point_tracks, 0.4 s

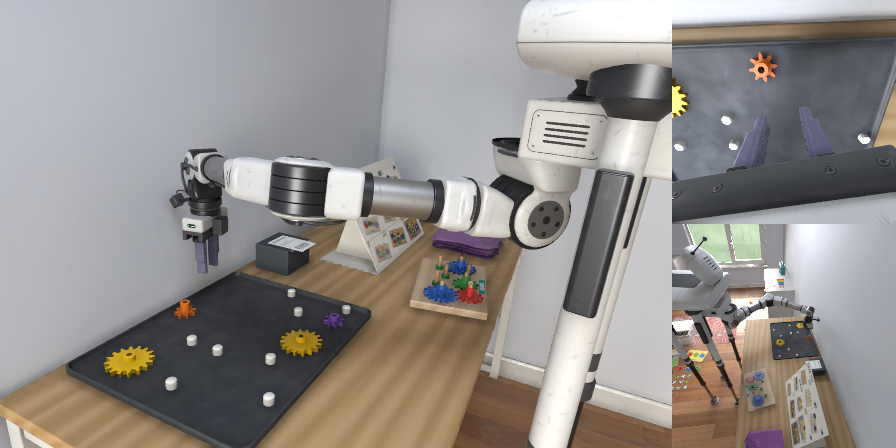R -285 89 1032, -4 95 31, 27 -29 92, 36. Base. Camera 553, 5 -95 -32
0: (204.7, 211.3, 0.995)
1: (200.3, 267.6, 1.007)
2: (213.5, 258.3, 1.058)
base: (0.000, 0.000, 0.000)

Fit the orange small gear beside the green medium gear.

0: (180.8, 236.1, 1.000)
1: (174.9, 291.5, 1.013)
2: (191.8, 281.8, 1.062)
